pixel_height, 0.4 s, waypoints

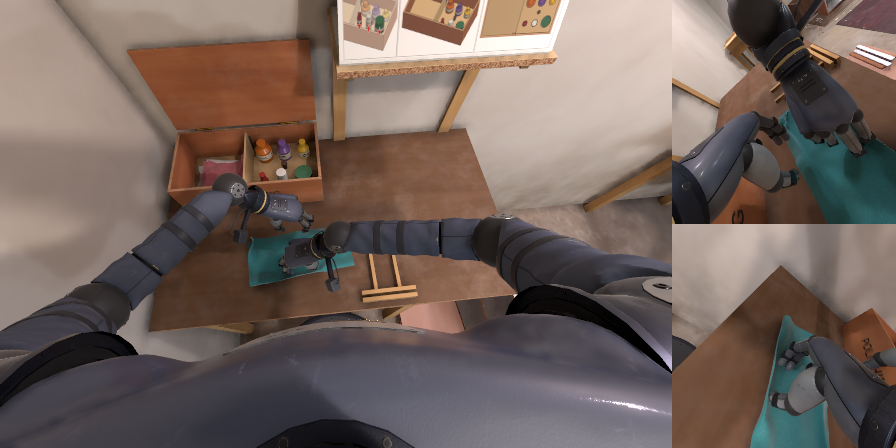R -99 766 206, -2 100 0, -100 -2 -4, 40, tips 15 19 124, 24 74 125, 6 74 125, -10 40 66, -22 39 59. L -119 708 306, 2 100 0, -100 2 -8, 46, tips 15 -16 124, 24 -77 125, 6 -78 125, -10 -40 66, -22 -40 59. Base. Head -6 66. Camera 783, 0 91 41, 100 0 0

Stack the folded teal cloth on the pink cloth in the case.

R300268016500500500489t500506500i500496500m500494500r500500500l500500499 L292227075500500500501t500500500i500500500m500500500l500500500 B500500500
